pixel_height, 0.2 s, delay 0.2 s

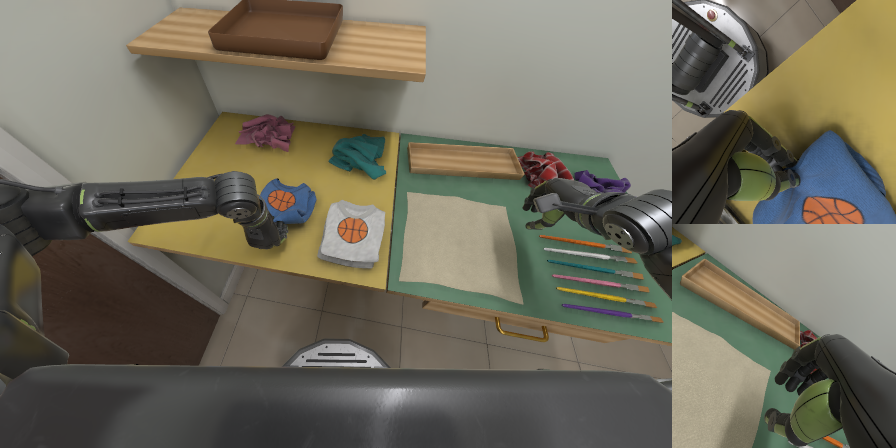R 414 441 308, 4 99 15, 26 -16 95, 27, tips 15 26 124, 21 68 125, 4 68 125, -12 69 122, -28 71 109. L -167 539 354, 14 65 75, 12 -76 64, 0, tips 17 -39 126, 23 -54 127, 3 -52 126, -13 -47 121, -28 -49 109. Base. Head 1 57. Camera 585, 0 84 54, 100 0 0

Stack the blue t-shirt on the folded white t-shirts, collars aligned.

R531214144500500500501t500500500i500500500m500500500r500500500l500500500 L268228039500500500501t501477491i498513495m501505497r500499501l500499500 B500500500 E500499
